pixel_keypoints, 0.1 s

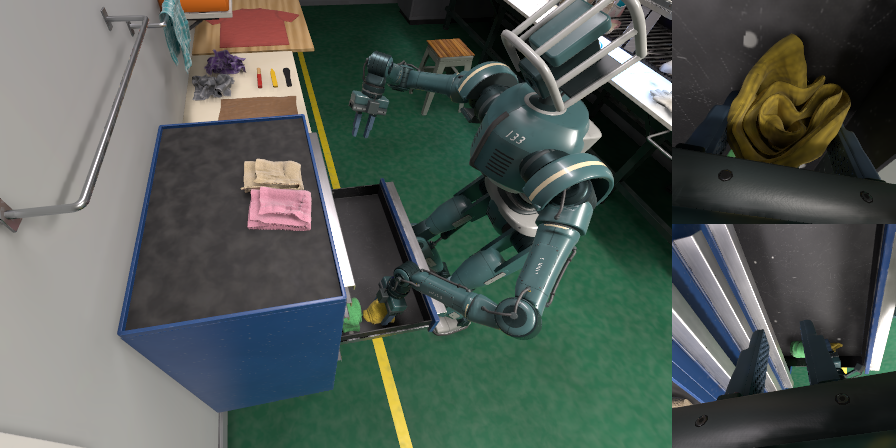R 79 -295 1097, -23 80 55, 94 4 33, 30. L 149 285 1116, -27 68 69, 20 73 -65, 72. Base. Camera 1639, 4 -62 -79

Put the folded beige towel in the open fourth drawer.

L558597502548647500539605505
